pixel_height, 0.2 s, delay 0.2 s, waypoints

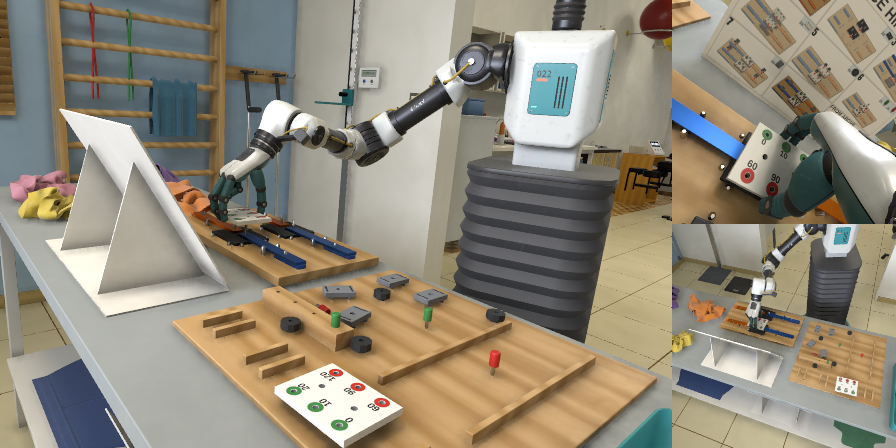R -183 240 1010, 0 100 0, -77 0 -64, 75, tips 15 0 124, 24 90 125, 6 90 125, -10 43 56, -22 42 51. Base. Camera 315, 2 24 97, 100 -7 0

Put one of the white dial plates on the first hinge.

R239213073500501500486t501519500i499490500m500492499r500500500l501500500 B500499500
